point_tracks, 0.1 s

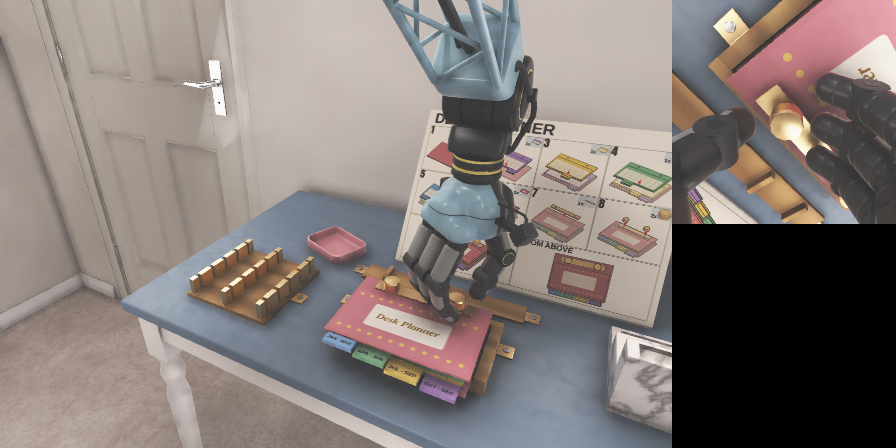R 176 96 612, 2 89 46, -94 17 -30, 39, tips 0 -32 176, 30 30 178, 0 30 178, -30 29 178. Base. Camera 450, -2 -89 -46
0: (468.8, 215.1, 0.557)
1: (475.5, 286.0, 0.621)
2: (440.3, 294.9, 0.603)
3: (0.000, -0.032, 0.176)
4: (0.030, 0.030, 0.178)
5: (0.000, 0.030, 0.178)
6: (-0.030, 0.029, 0.178)
base: (0.000, 0.000, 0.000)

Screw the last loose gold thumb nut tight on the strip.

0: (468.3, 215.5, 0.557)
1: (471.4, 283.7, 0.627)
2: (443.4, 298.1, 0.597)
3: (0.000, -0.033, 0.176)
4: (0.030, 0.029, 0.178)
